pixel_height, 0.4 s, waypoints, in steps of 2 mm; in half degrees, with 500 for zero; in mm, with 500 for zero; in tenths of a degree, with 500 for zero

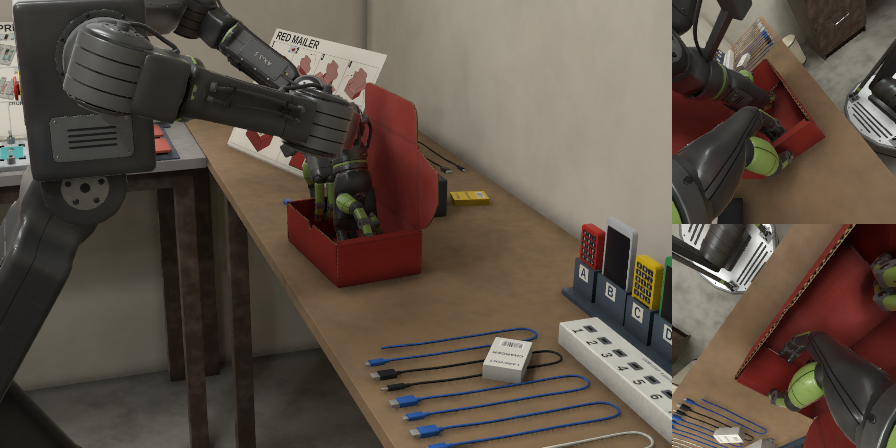R 41 620 1548, 32 42 -85, -15 91 39, 53, tips 15 14 124, 24 85 125, 6 80 125, -10 41 65, -22 40 58. L -33 628 1731, -1 100 0, -33 -1 94, 3, tips 15 -37 123, 22 -56 123, 5 -55 121, -10 -43 56, -22 -42 51. Base. Camera 1471, 0 35 94, 100 1 0

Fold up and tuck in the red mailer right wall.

R364244429500500500512t500490500i500500500m501507500r500499501l500500500 L319216419500500501497t501466482i498514494m500516490r500500500l500500501 B500500500
